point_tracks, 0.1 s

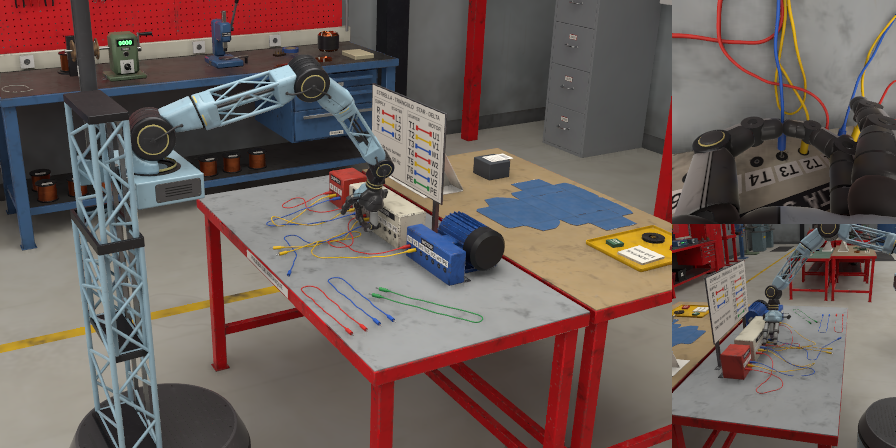R 97 4 3117, -20 76 61, -44 -63 64, 0, tips 0 -13 158, 30 95 176, 0 7 160, -30 95 176. Camera 1222, 0 -93 -38
0: (369.1, 198.3, 3.043)
1: (363.0, 225.9, 3.110)
2: (360.4, 222.4, 3.123)
3: (0.000, -0.013, 0.158)
4: (0.030, 0.095, 0.176)
5: (0.000, 0.007, 0.160)
6: (-0.030, 0.095, 0.176)

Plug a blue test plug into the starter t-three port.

0: (369.9, 198.2, 3.046)
1: (364.1, 225.8, 3.113)
2: (361.4, 222.3, 3.126)
3: (0.000, -0.004, 0.153)
4: (0.030, 0.094, 0.177)
5: (0.000, -0.007, 0.151)
